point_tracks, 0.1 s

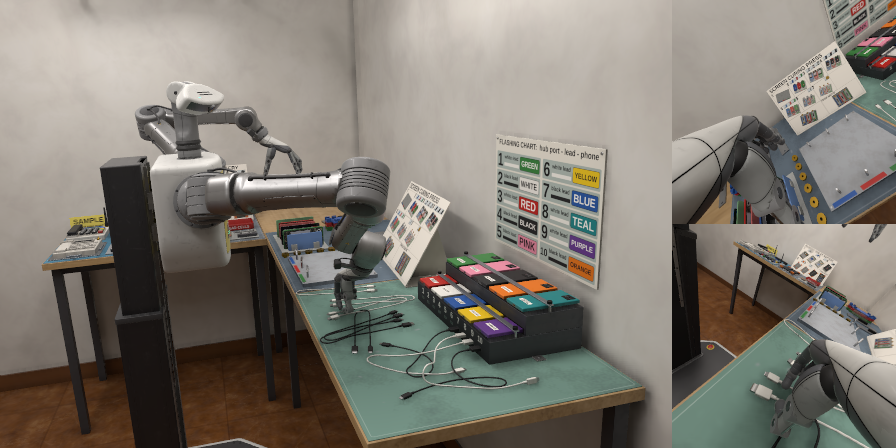R 20 242 1566, -7 98 16, -35 -18 92, 7, tips 17 34 123, 18 68 124, 7 47 80, -11 43 71. L -195 -179 2008, 5 97 24, -97 11 -22, 104, tips 9 10 133, 25 -112 135, 6 -113 135, -11 -113 131. Base. Camera 633, -5 -97 -24
0: (345.2, 267.6, 1.546)
1: (343.9, 310.7, 1.553)
2: (340.4, 307.6, 1.578)
3: (0.017, 0.034, 0.123)
4: (0.018, 0.068, 0.124)
5: (0.007, 0.047, 0.080)
6: (-0.011, 0.043, 0.071)
10: (278.3, 139.9, 1.979)
11: (263.8, 174.9, 1.995)
12: (297.8, 171.9, 2.022)
13: (0.009, 0.010, 0.133)
14: (0.025, -0.112, 0.135)
15: (0.006, -0.113, 0.135)
16: (-0.011, -0.113, 0.131)
base: (0.000, 0.000, 0.000)

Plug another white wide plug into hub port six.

0: (343.5, 273.6, 1.548)
1: (342.3, 316.5, 1.555)
2: (338.8, 313.4, 1.580)
10: (278.4, 140.1, 1.979)
11: (263.8, 175.1, 1.995)
12: (297.8, 172.1, 2.022)
